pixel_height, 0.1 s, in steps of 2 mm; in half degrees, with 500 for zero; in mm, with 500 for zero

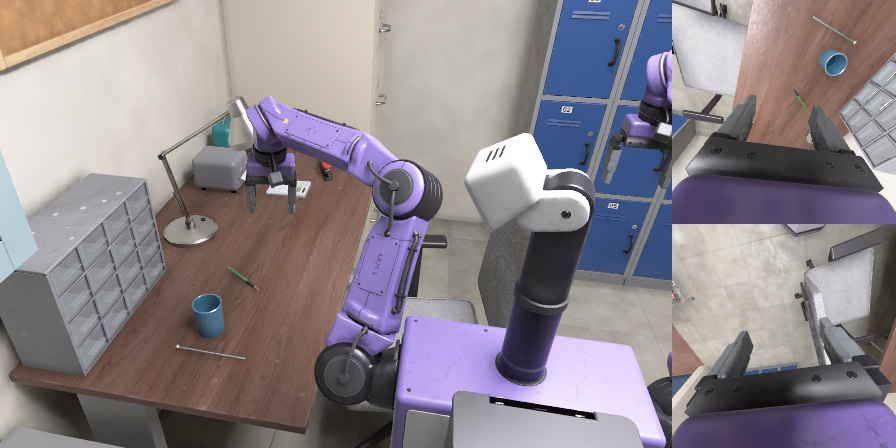R 593 488 913, 0 100 0, -98 0 20, 94. L -138 589 974, -5 99 12, -100 -4 -3, 74. Camera 1670, 0 55 84, 100 0 0

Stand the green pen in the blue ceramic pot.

R634177591 L266220511512478504490
